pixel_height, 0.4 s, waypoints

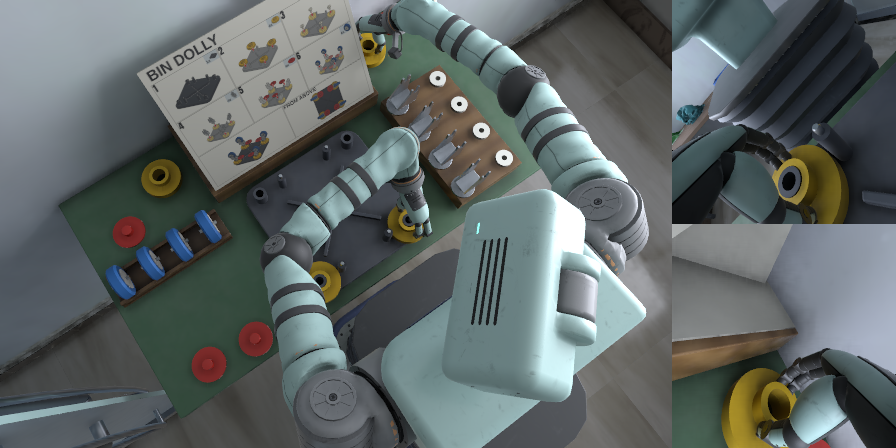R 82 1061 735, 0 100 0, -84 1 55, 35, tips 13 16 104, 20 64 105, 6 64 105. L 161 1040 292, 0 100 -1, -57 1 82, 50, tips 13 -8 105, 20 -70 105, 5 -70 105. Base. Camera 1089, 0 96 26, 100 0 0

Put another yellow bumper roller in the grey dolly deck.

R368044029500500500485t502525493i499486497m499487496 L401221083500487500511t500505500i500494500m500494500 B500500500
